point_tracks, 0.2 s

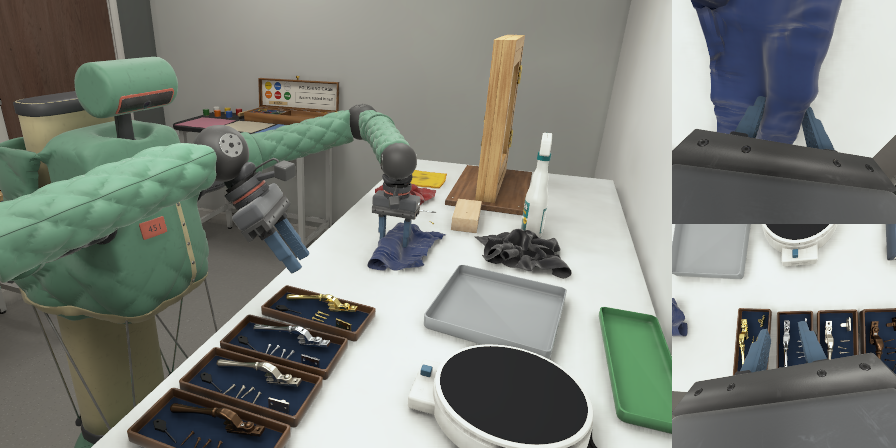R -65 56 830, 56 80 21, -20 38 -91, 40. L 149 41 1285, -1 92 39, -92 -16 36, 51. Base. Camera 558, 0 -92 -39
0: (252.9, 198.1, 0.804)
1: (300.7, 249.3, 0.857)
2: (291.0, 265.1, 0.803)
10: (395.5, 194.8, 1.238)
11: (379.9, 236.5, 1.298)
12: (406.3, 241.3, 1.272)
base: (0.000, 0.000, 0.000)

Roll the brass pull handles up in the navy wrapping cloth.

0: (252.4, 197.8, 0.804)
1: (300.3, 249.0, 0.857)
2: (290.6, 264.7, 0.803)
10: (396.0, 184.6, 1.225)
11: (381.2, 227.5, 1.284)
12: (406.2, 231.8, 1.260)
